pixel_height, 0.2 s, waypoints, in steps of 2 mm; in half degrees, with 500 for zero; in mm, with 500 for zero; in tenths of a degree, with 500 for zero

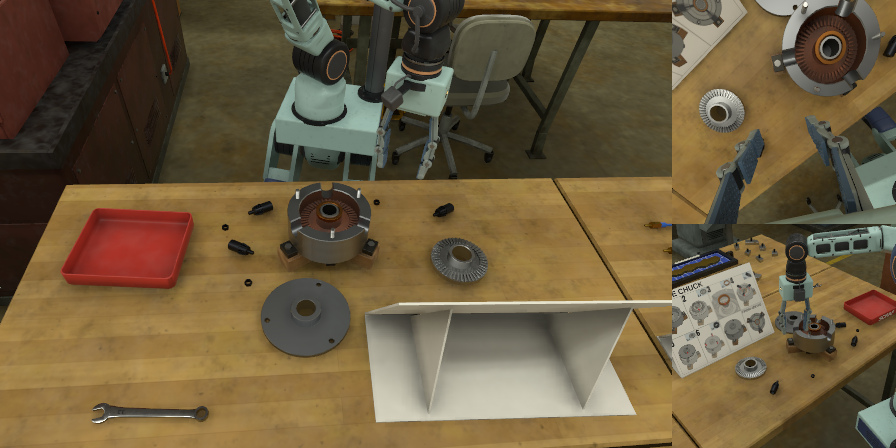R 153 526 662, 1 100 -1, -93 1 38, 64. Base. Camera 1583, 4 73 69, 100 -6 0

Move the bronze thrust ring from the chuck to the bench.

R346174525501461501500
